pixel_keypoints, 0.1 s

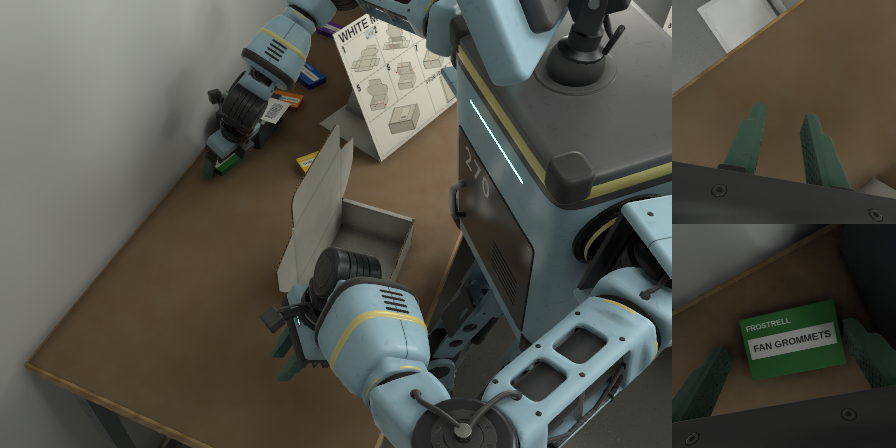R -248 -143 1426, -34 41 85, 61 -59 53, 95. L -80 209 970, -45 67 58, -29 -73 62, 30. Base. Camera 1015, 1 -65 -76

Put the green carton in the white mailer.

R399360500374419505402387495 L481635500 B500500500
